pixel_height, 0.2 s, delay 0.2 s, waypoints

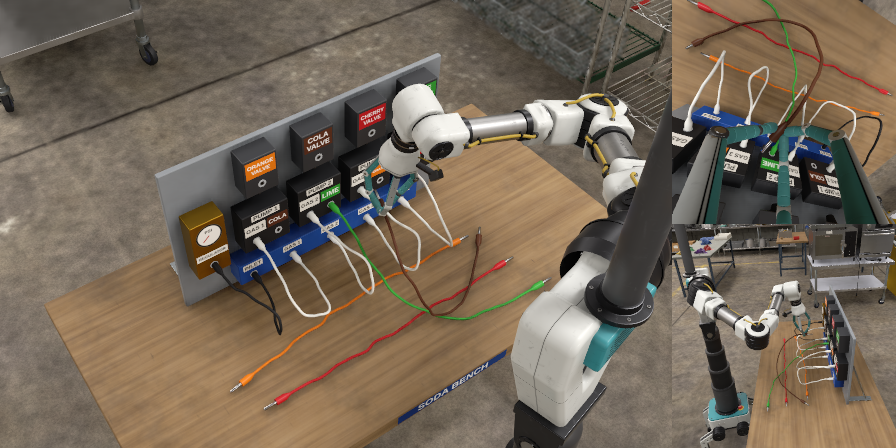R 81 1224 1204, -20 97 11, -87 -13 -47, 7, tips 0 -17 199, 4 4 197, -6 3 197. Base. Camera 1492, -1 73 69, 100 1 0

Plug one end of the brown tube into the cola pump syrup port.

R324242198508482493511t501531487i490479491m505482494 B500500500
